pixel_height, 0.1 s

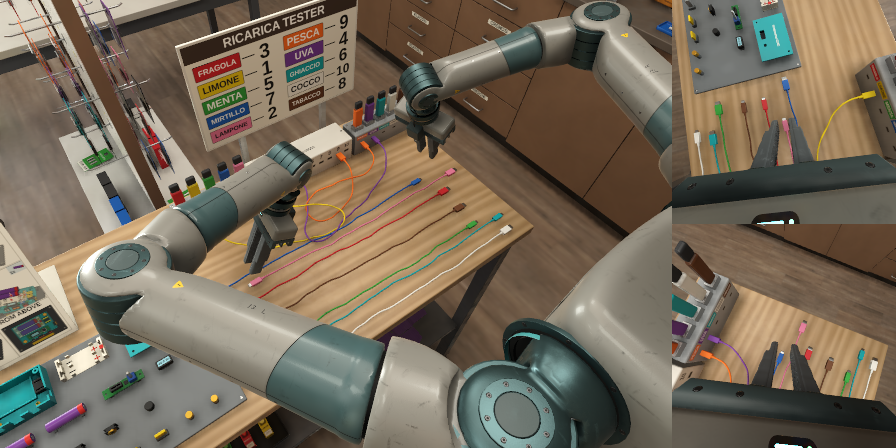R 237 767 807, 25 92 30, 76 0 -65, 24. L -164 797 492, -34 92 -19, -49 0 87, 19. Base. Camera 876, 1 80 60, 100 -1 0

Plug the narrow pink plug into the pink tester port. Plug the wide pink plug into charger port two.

R448151087500523500500 L254264071500493500500 B500500500
